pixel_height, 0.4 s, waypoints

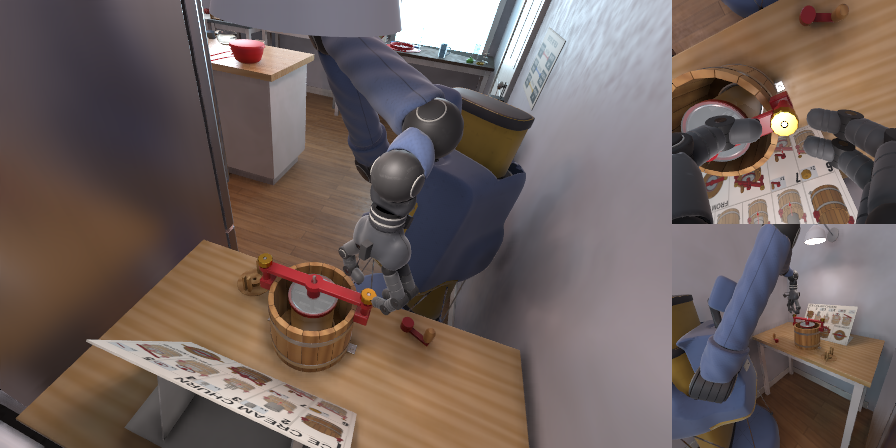R 110 501 390, 0 100 -2, 68 -2 -74, 41, tips 0 -33 158, 15 31 160, -15 31 160. Base. Camera 738, 5 65 76, 100 -8 0

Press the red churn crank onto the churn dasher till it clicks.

R376272283482476504505t500498500i500503500m500502500 B500500500
